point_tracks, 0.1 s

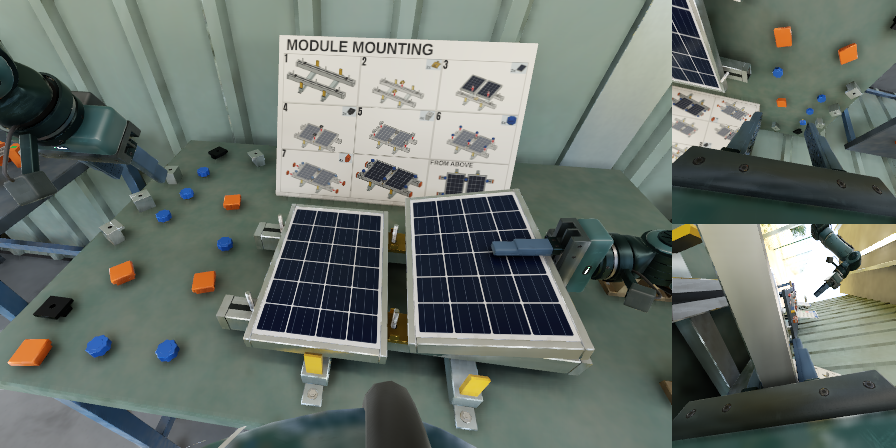R 244 49 465, -98 1 19, -14 -74 -66, 25. L -287 -75 443, 7 28 96, -99 -10 10, 60. Base. Head 8 43. Camera 508, 0 -73 -68
0: (589.0, 256.1, 0.442)
1: (495.0, 265.4, 0.480)
2: (501.3, 245.1, 0.450)
10: (56.1, 119.8, 0.328)
11: (108.9, 168.2, 0.447)
12: (160.4, 172.6, 0.439)
base: (0.000, 0.000, 0.000)
head: (0.148, 0.750)

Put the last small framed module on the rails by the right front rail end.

0: (581.5, 267.8, 0.457)
1: (493.9, 264.7, 0.478)
2: (498.6, 255.6, 0.464)
10: (55.5, 119.9, 0.328)
11: (108.5, 168.3, 0.447)
12: (160.1, 172.7, 0.438)
